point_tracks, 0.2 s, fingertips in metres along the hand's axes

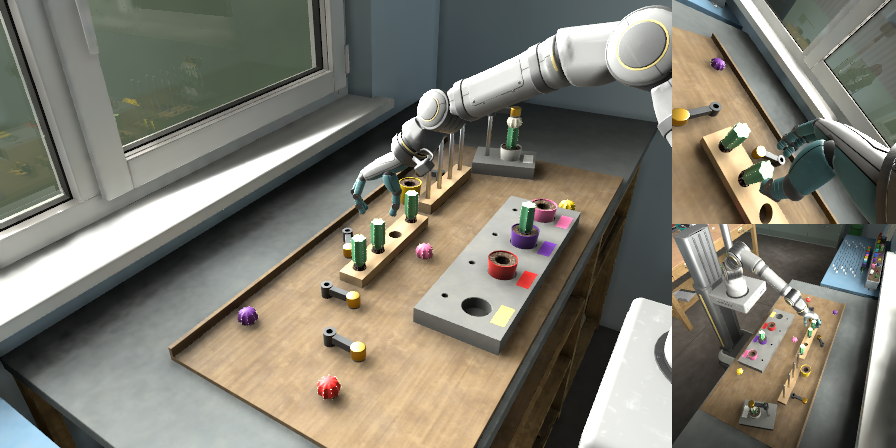R 76 -28 998, 5 85 52, -94 -14 32, 42, tips 13 12 105, 20 66 105, 5 66 105. Base. Camera 615, -5 -86 -52
0: (376.1, 146.6, 0.936)
1: (393.4, 209.9, 0.988)
2: (360.6, 205.4, 1.008)
3 thumb: (0.013, 0.012, 0.105)
4 index: (0.020, 0.066, 0.105)
5 middle: (0.005, 0.066, 0.105)
base: (0.000, 0.000, 0.000)

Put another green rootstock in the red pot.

0: (375.8, 155.0, 0.946)
1: (390.6, 216.8, 1.000)
2: (362.6, 212.8, 1.017)
3 thumb: (0.013, 0.017, 0.105)
4 index: (0.020, 0.061, 0.105)
5 middle: (0.005, 0.061, 0.105)
